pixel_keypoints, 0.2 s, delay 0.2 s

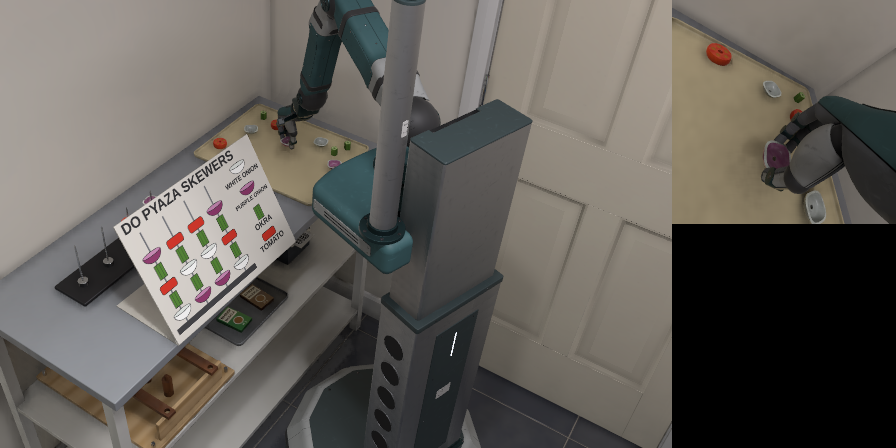R -136 -239 2226, -5 75 66, -45 -61 65, 32, tips 15 21 124, 21 68 126, 4 68 125. Base. Camera 1345, 5 -75 -66

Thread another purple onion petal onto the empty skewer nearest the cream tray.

R432303471435364474428354470t501509499i500494498m500498500 B500500500
